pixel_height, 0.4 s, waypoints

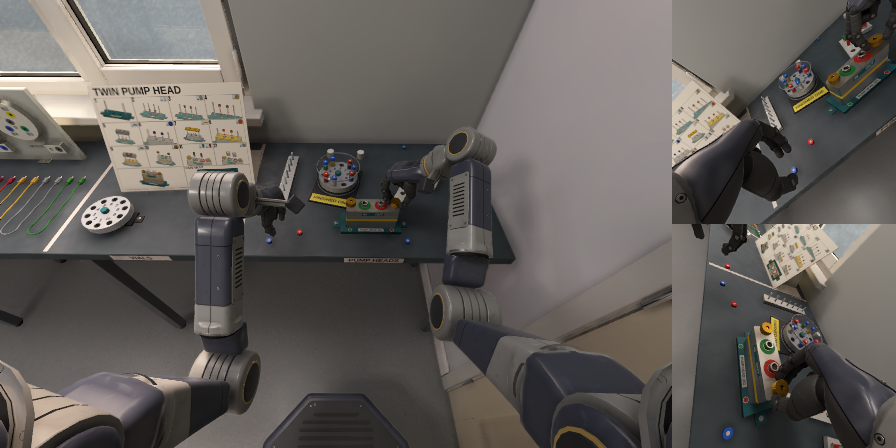R 155 534 491, 0 100 -1, -77 0 64, 20, tips 15 28 125, 24 63 126, 7 64 126, -9 40 66, -22 39 60. L -140 503 394, -1 100 -1, -14 -1 -99, 31, tips 15 -24 124, 24 -70 125, 6 -70 125, -10 -40 66, -21 -39 59. Base. Head 0 52. Camera 636, 0 79 61, 100 0 0

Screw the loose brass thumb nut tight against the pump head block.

R395200102500582500483t501513496i499494498m500494497r500500497l501500497 L274222133500500500501t500500500i500500500m500500500r499501500l500500500 B499500500
